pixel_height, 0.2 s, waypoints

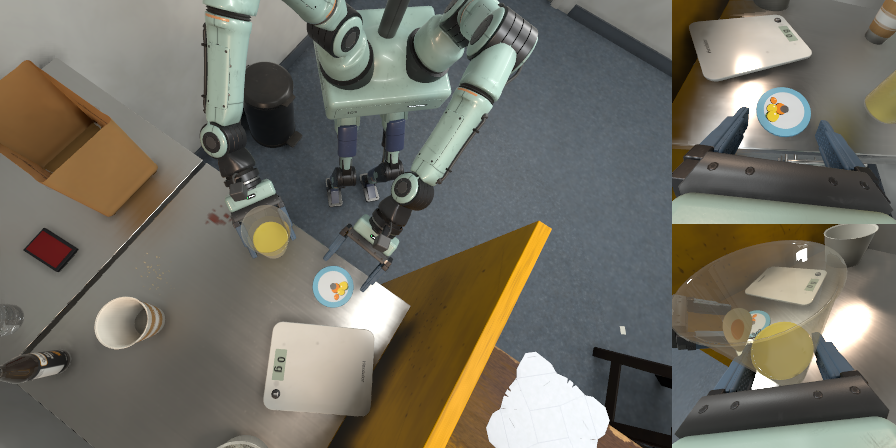R -70 671 146, 39 50 -77, -89 0 -46, 76. L 93 715 97, -50 62 -61, -77 0 64, 94. Camera 750, 9 96 27, 100 -9 0

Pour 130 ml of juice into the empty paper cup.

R247265100501520496499 L375242105500501500500
